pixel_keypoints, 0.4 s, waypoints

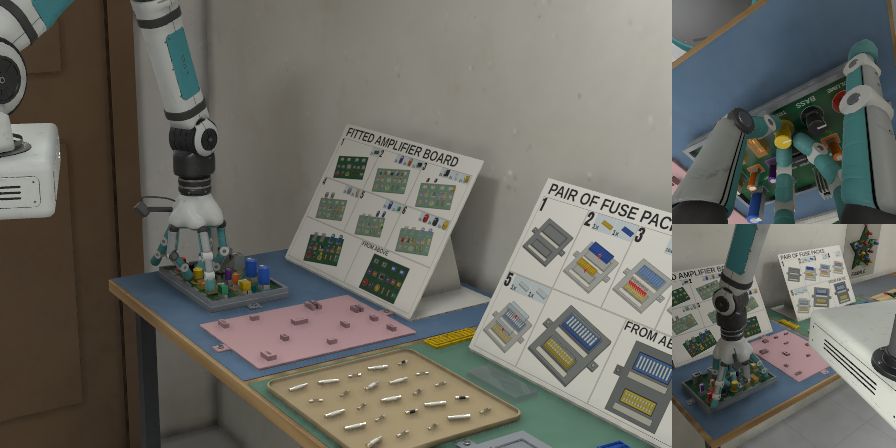R -257 86 1981, -1 96 27, 77 -16 62, 21, tips 0 -18 146, 96 -32 142, 11 15 145, -11 15 146, -92 -31 144. Base. Camera 650, 0 -96 -27

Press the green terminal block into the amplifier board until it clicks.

R360469499351567498372559500t500499500i510497492m501501500r500501499l483495488 B500500500
